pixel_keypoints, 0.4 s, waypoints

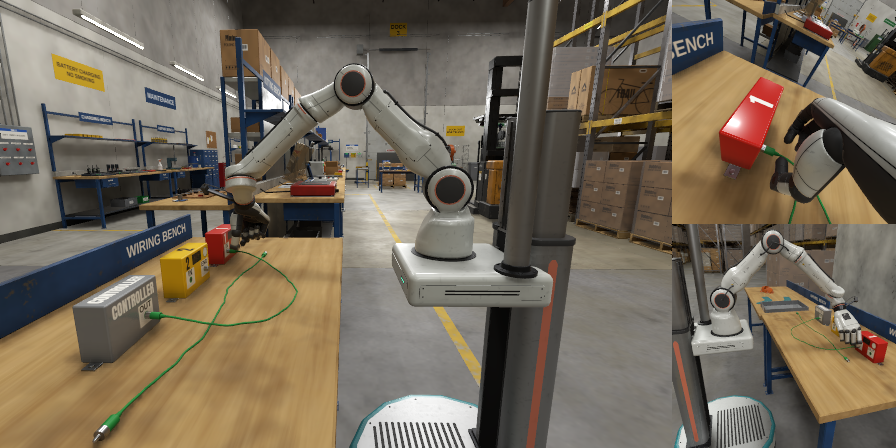R -333 85 1175, -20 96 21, 13 -19 97, 16, tips 24 41 154, 24 94 156, 9 63 100, -14 58 87, -31 57 78. Base. Camera 362, 0 -98 -20

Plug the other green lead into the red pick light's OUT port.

R412483497406533508411530498t500500500i500499500m500499505r500500505l501499505 B500500500
